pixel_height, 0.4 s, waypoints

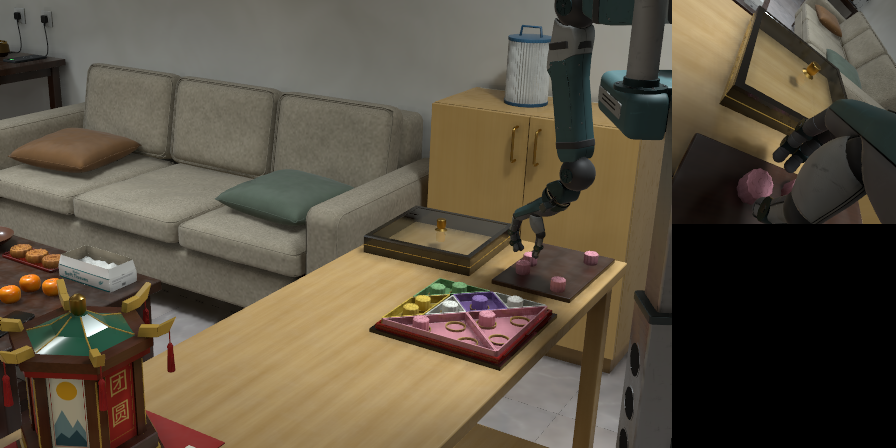R 451 760 2009, 0 100 0, -59 0 81, 38, tips 15 20 125, 21 73 125, 4 73 126. Base. Camera 834, 0 33 94, 100 -1 0

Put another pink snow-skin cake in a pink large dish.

R522262038500500500500t500500500i500500500m500500500 B500500500
